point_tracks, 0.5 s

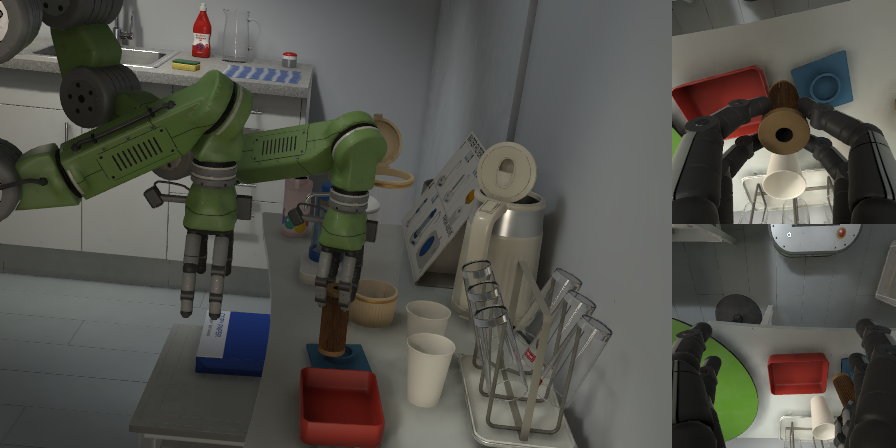R -178 86 1146, -10 94 32, -3 -32 95, 126, tips 18 -74 147, 18 74 147, -18 74 147, -18 -74 147. L 1 115 1310, -11 94 33, 21 -30 93, 22, tips 19 18 146, 18 -19 146, -18 -19 146, -18 19 146. Base. Camera 681, 10 -94 -32
0: (211.2, 202.7, 1.108)
1: (199.9, 307.1, 1.077)
2: (212.6, 265.4, 1.215)
3: (0.018, -0.074, 0.147)
4: (0.018, 0.074, 0.147)
5: (-0.018, 0.074, 0.147)
6: (-0.018, -0.074, 0.147)
10: (344.6, 224.8, 1.271)
11: (338.6, 290.9, 1.330)
12: (333.1, 300.9, 1.291)
13: (0.019, 0.018, 0.146)
14: (0.018, -0.019, 0.146)
15: (-0.018, -0.019, 0.146)
16: (-0.018, 0.019, 0.146)
base: (0.000, 0.000, 0.000)

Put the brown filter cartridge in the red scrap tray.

0: (211.3, 203.0, 1.107)
1: (199.9, 307.5, 1.077)
2: (212.6, 265.6, 1.215)
10: (358.9, 247.5, 1.181)
11: (351.5, 319.7, 1.232)
12: (347.9, 327.1, 1.207)
13: (0.018, 0.006, 0.141)
14: (0.018, -0.001, 0.139)
15: (-0.018, 0.000, 0.139)
16: (-0.018, 0.001, 0.139)
